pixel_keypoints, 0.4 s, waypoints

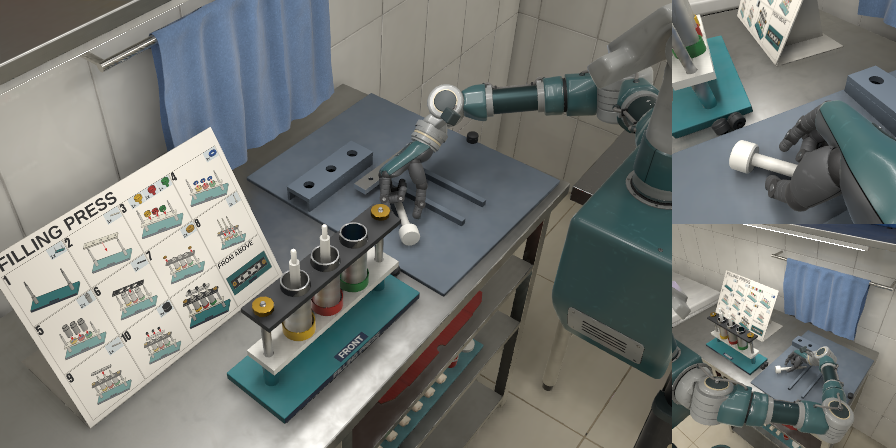R 130 -20 1480, 10 99 6, -99 11 -8, 18, tips 15 25 124, 15 71 125, 7 44 74, -10 40 66, -22 39 59. Base. Camera 1036, -1 -73 -68

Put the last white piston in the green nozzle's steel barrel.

R562398501578490500558493500t500500500i500500500m500500500r500500500l500500500 B500500500
